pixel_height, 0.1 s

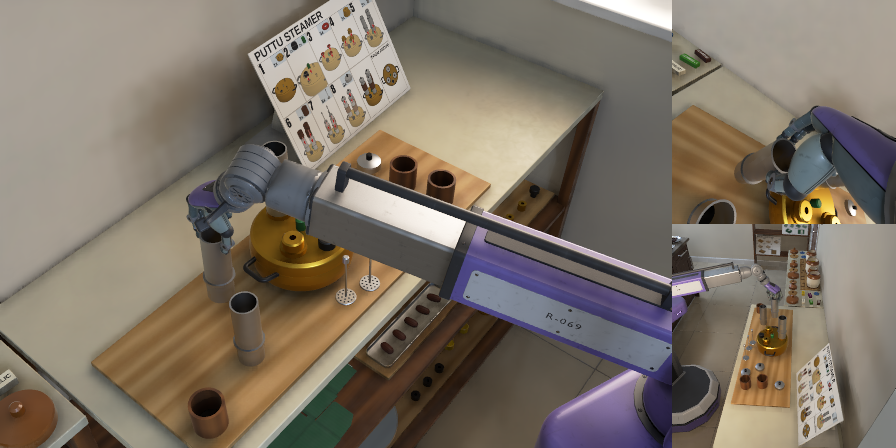R -211 904 869, 0 100 0, -69 0 72, 41, tips 15 17 122, 24 73 123, 6 74 123, -8 28 65, -17 31 56. Base. Camera 1148, -1 71 70, 100 1 0

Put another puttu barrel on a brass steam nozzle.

R238210268500500499485t501521495i499489498m500489497r500500499l500500500 B500500500
